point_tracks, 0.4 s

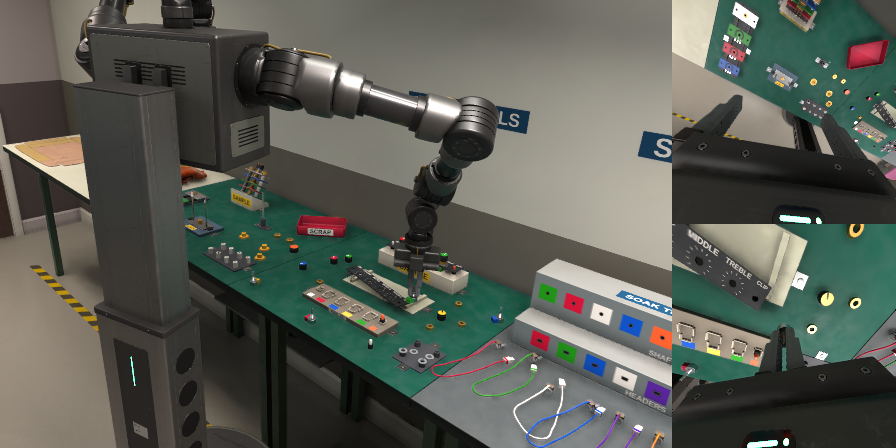R 199 170 1429, -3 92 38, 98 10 -16, 7. L -438 -492 1843, -3 92 38, 88 20 -43, 110. Base. Camera 778, 3 -92 -38
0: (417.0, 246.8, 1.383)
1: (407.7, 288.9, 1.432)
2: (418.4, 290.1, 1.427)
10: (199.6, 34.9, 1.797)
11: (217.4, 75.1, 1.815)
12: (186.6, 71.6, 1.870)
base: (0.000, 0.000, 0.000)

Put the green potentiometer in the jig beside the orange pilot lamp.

0: (380.0, 248.1, 1.369)
1: (373.2, 290.8, 1.416)
2: (381.2, 291.6, 1.413)
10: (199.6, 35.0, 1.797)
11: (217.5, 75.2, 1.815)
12: (186.7, 71.6, 1.871)
